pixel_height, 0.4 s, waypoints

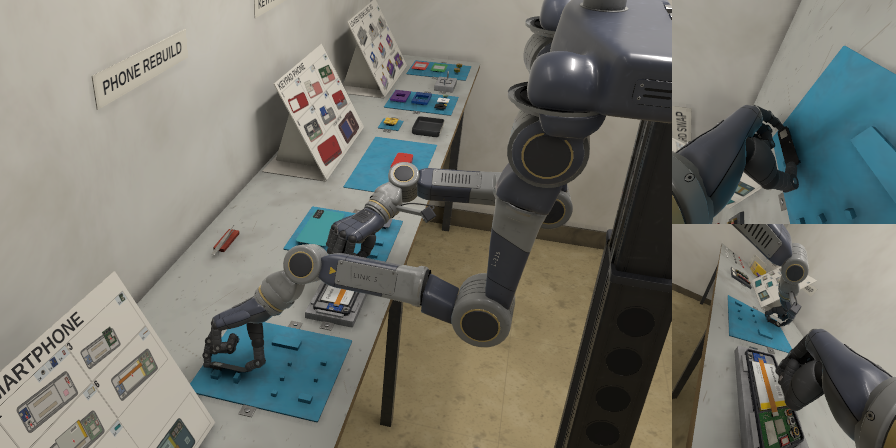R 36 784 1177, -31 90 -31, -63 -44 -64, 0, tips 21 44 80, 18 48 125, 6 44 75, -10 40 66, -22 38 60. L -166 828 940, -13 91 -40, 97 3 -25, 39, tips 16 -13 113, 15 -90 125, 6 -44 70, -10 -40 62, -21 -39 56. Base. Camera 849, 1 49 87, 100 -2 0

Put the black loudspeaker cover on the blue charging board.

R343272065t500500500i500500500m500500499r500500500l500500500 L230363022500500500485t499498498i500505500m500500499r499499498l500499499 B500500500
